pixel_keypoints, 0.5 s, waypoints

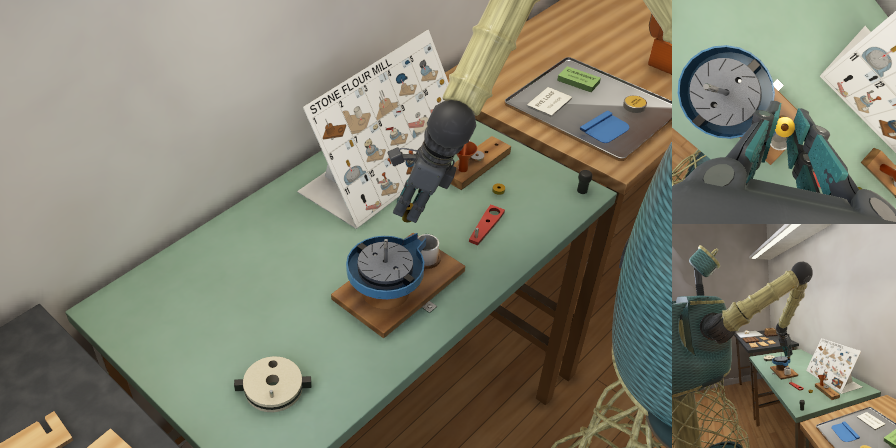R 147 -36 1671, -26 62 74, 30 -68 67, 20. Base. Camera 1299, -3 -73 -69

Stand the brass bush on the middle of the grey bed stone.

R583435447560509448561492446 B500500500
